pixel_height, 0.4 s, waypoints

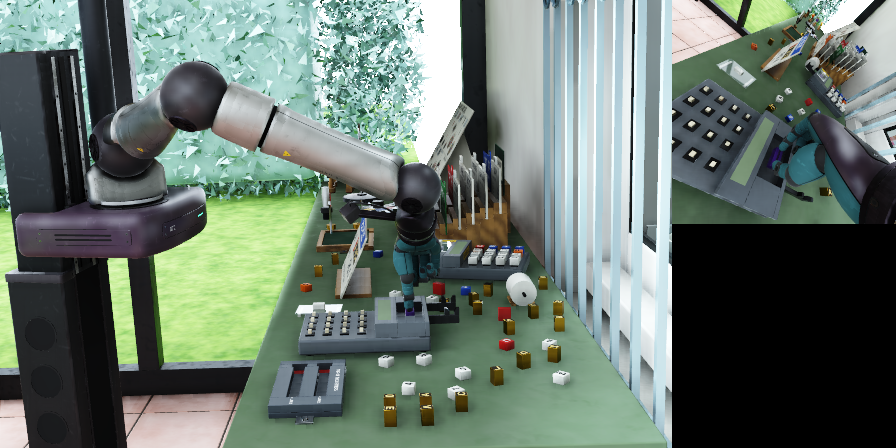R 98 434 1425, 0 100 0, 6 0 100, 8, tips 15 30 124, 16 63 125, 7 44 75, -10 40 67, -22 39 60. Base. Camera 501, -1 21 98, 100 5 0

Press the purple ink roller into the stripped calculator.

R408303060500500500501t500500500i500500500m500501500r500500500l500500500 B500500500
